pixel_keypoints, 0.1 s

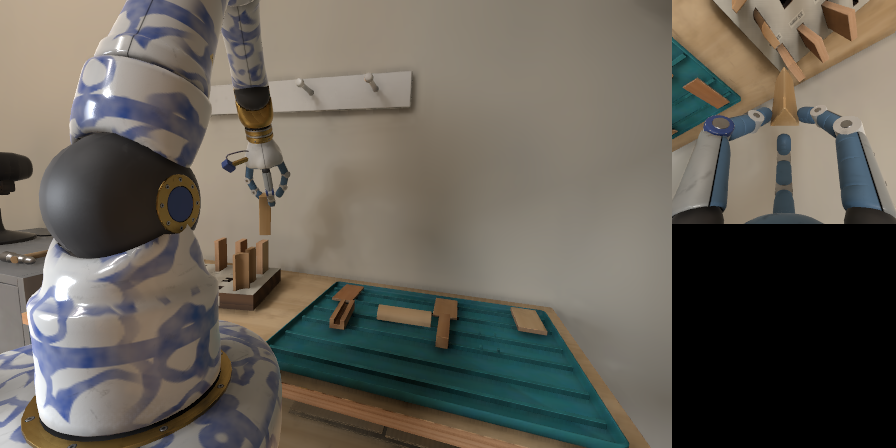R -163 -70 835, 4 81 58, -24 -56 79, 32, tips 0 -24 147, 22 13 147, -20 12 145. Base. Camera 314, 3 -99 -15

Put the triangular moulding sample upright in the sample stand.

R415386498427459507421446496t500502500i497498499m500500500
